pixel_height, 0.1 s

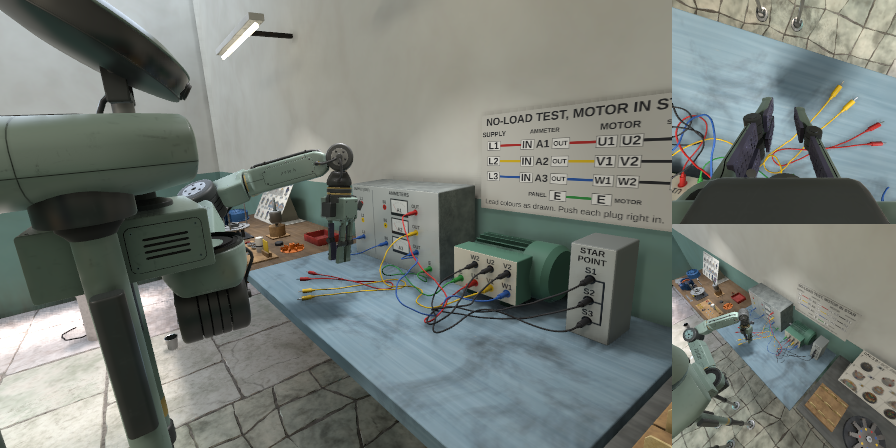R -19 282 868, -11 99 -11, -73 0 69, 26. Base. Camera 437, -2 23 97, 100 8 0

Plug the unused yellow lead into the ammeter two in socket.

R331259146499529500500 B500500500
